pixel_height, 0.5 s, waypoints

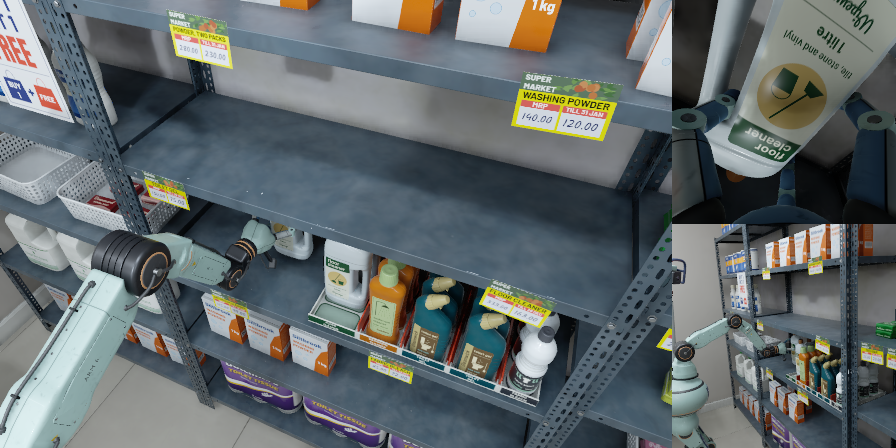R -156 910 1002, 49 0 87, -87 -1 49, 103, tips 0 -59 147, 53 34 148, -46 34 148. Base. Camera 1071, 0 69 72, 100 0 0

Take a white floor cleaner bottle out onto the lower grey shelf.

R280213149500500499486t500518499i492490501m503489500 B501500500
